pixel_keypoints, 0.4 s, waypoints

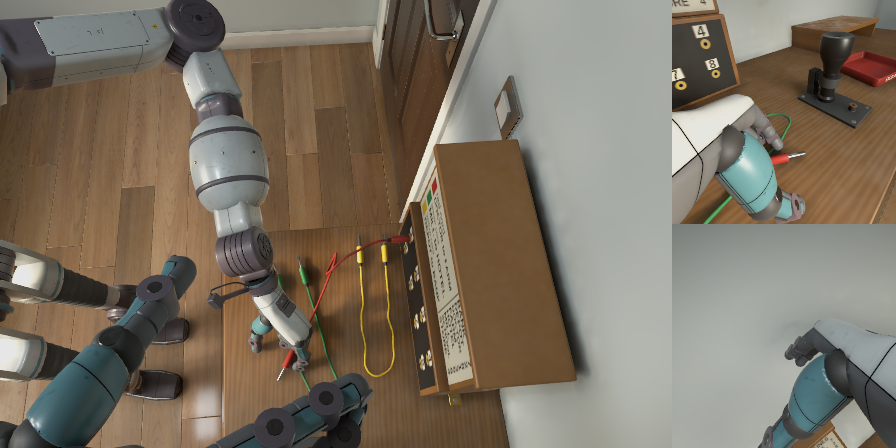R -53 71 313, 59 -55 59, 80 48 -36, 119, tips 21 -14 152, 30 130 154, 6 130 155. L -119 270 1028, -22 73 65, -91 -39 13, 47, tips 22 -12 153, 21 -103 153, 8 -54 93. Base. Camera 1078, 2 -37 -93

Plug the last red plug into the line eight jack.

R245889499t500500500m500500500 L464633505441678504467695505t500500500i500500501m500500500 B500500500
